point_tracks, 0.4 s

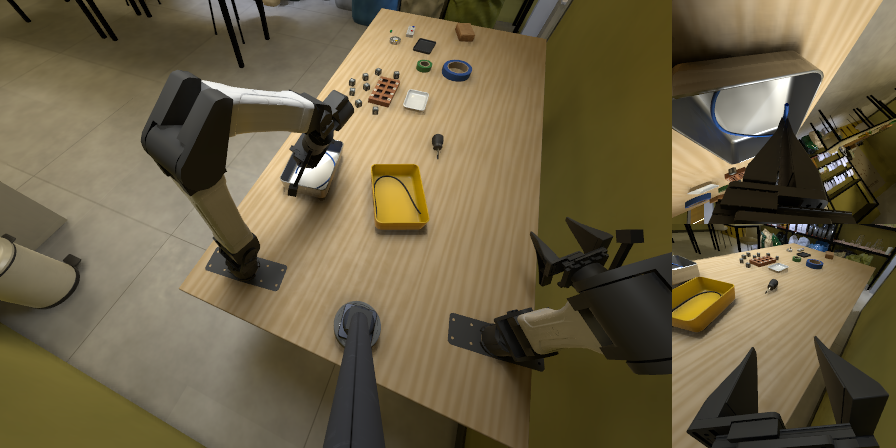R 466 11 562, -19 -63 75, 91 -40 -11, 75. L -102 -169 742, -24 -6 97, -82 -52 -24, 3. Camera 628, 0 -49 -87
0: (605.5, 271.2, 0.472)
1: (529.7, 237.1, 0.568)
2: (573.8, 219.3, 0.557)
10: (304.8, 155.1, 0.626)
11: (295.8, 161.1, 0.739)
12: (302.6, 165.7, 0.745)

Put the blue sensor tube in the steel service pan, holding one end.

10: (301.7, 160.3, 0.655)
11: (298.9, 169.1, 0.773)
12: (304.9, 172.5, 0.775)
